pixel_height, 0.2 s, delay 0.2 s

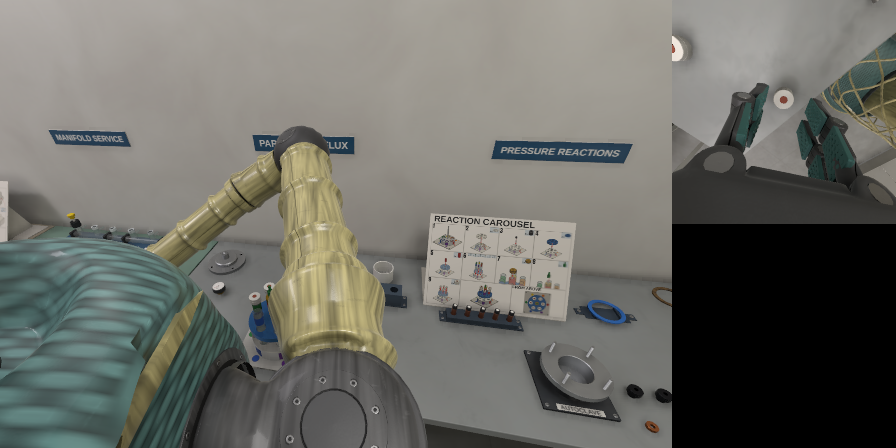R -477 713 548, 1 100 0, 32 -1 -95, 48. Base. Camera 789, -2 54 84, 100 4 0

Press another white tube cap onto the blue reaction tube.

R171342070500500500500
